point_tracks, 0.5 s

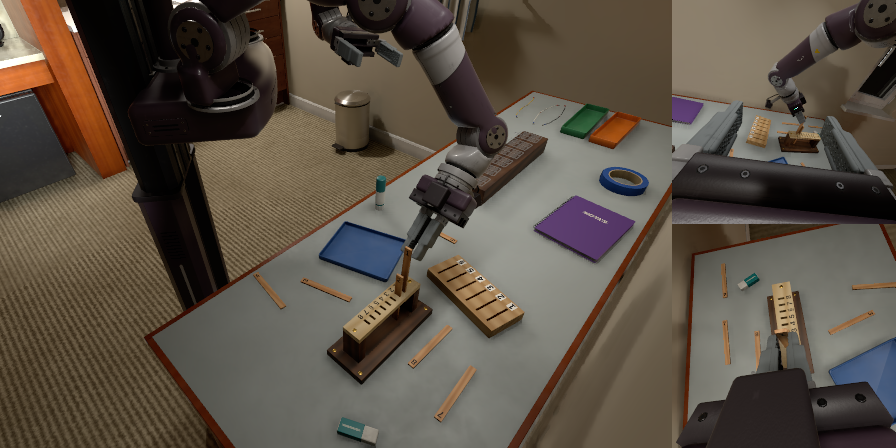R 134 45 680, -49 87 8, -71 -45 54, 12. L 88 -350 835, 48 64 -60, -85 19 -48, 94. Base. Camera 643, -2 -77 -64
0: (448.9, 188.2, 0.670)
1: (420.5, 253.7, 0.671)
2: (405.4, 244.7, 0.689)
10: (348.1, 37.4, 0.908)
11: (354.2, 56.9, 0.807)
12: (397.6, 57.7, 0.863)
base: (0.000, 0.000, 0.000)

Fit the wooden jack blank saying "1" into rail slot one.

0: (446.0, 201.5, 0.688)
1: (415.5, 263.6, 0.692)
2: (406.4, 257.9, 0.703)
10: (348.1, 37.4, 0.908)
11: (354.1, 56.9, 0.807)
12: (397.6, 57.7, 0.863)
